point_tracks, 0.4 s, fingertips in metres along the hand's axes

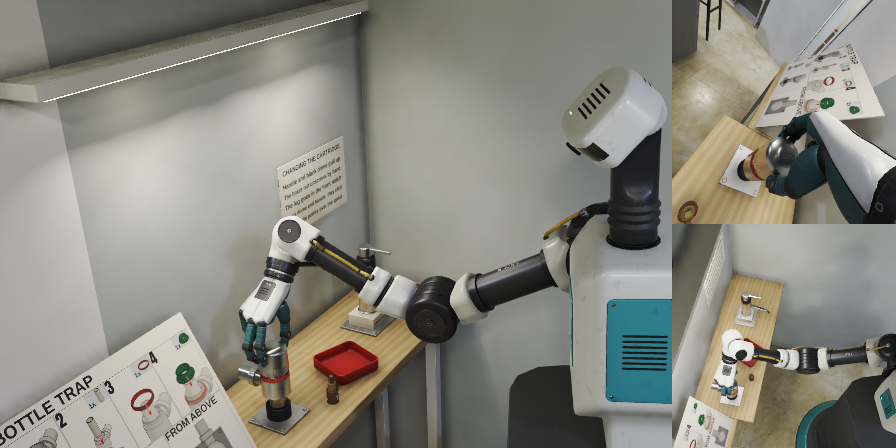R -124 245 1515, 6 92 38, -59 34 -73, 54, tips 16 12 125, 24 81 126, 6 81 125, -10 40 66, -21 39 60. Base. Camera 1743, -7 -92 -38
0: (265.0, 294.2, 1.470)
1: (283.3, 340.8, 1.543)
2: (258.4, 358.3, 1.488)
3 thumb: (0.016, 0.012, 0.125)
4 index: (0.024, 0.081, 0.126)
5 middle: (0.006, 0.081, 0.125)
6 ring: (-0.010, 0.040, 0.066)
7 little: (-0.021, 0.039, 0.060)
base: (0.000, 0.000, 0.000)

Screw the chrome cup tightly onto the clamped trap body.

0: (265.1, 294.3, 1.470)
1: (284.8, 345.8, 1.525)
2: (257.6, 353.2, 1.506)
3 thumb: (0.017, 0.035, 0.121)
4 index: (0.023, 0.070, 0.124)
5 middle: (0.006, 0.070, 0.122)
6 ring: (-0.010, 0.040, 0.062)
7 little: (-0.020, 0.040, 0.056)
